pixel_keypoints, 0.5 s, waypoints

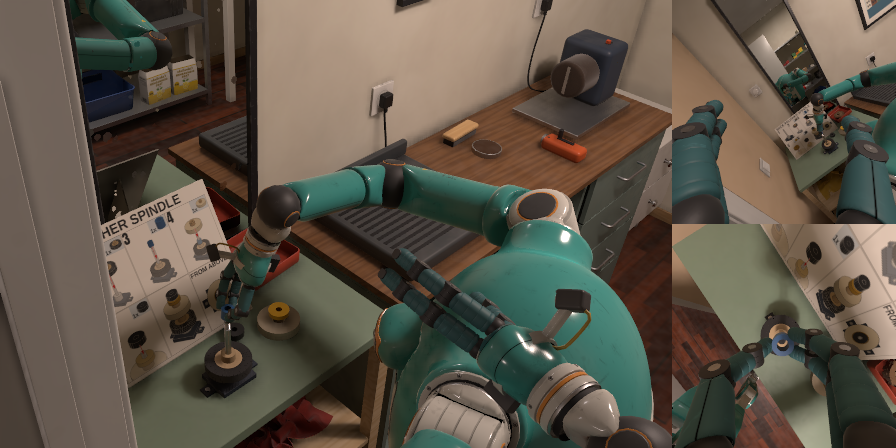R -192 151 1303, -42 76 49, -28 -62 73, 15, tips 0 -20 145, 12 12 147, -12 12 146. L 106 64 718, -53 -52 67, 64 28 72, 126, tips 0 75 145, 12 -74 147, -12 -74 147. Base. Camera 1085, 6 -80 -59

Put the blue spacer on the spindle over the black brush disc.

R411554498392634506390621497t500506498i500496499m500495498 L690712500 B500500500
